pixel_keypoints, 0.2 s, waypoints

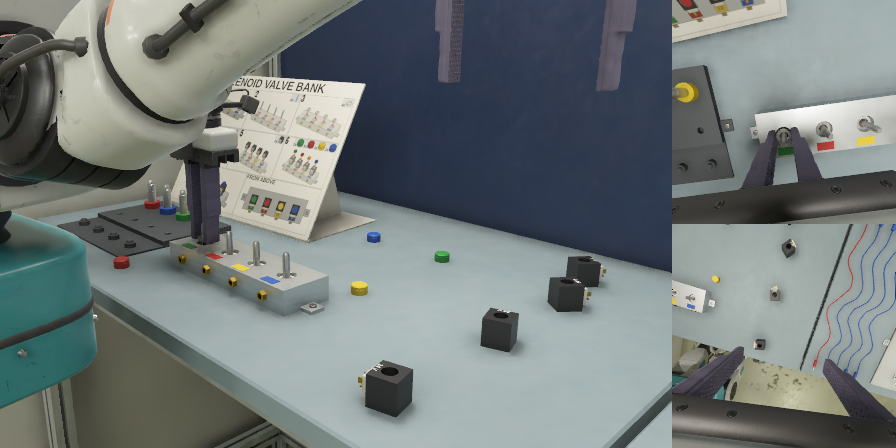R 159 -129 552, -1 96 28, 80 18 -58, 128. L -204 13 1014, -1 96 28, 70 21 -68, 23. Base. Camera 339, 1 -96 -28

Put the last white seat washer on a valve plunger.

L366400500379519497360508504 B500500500
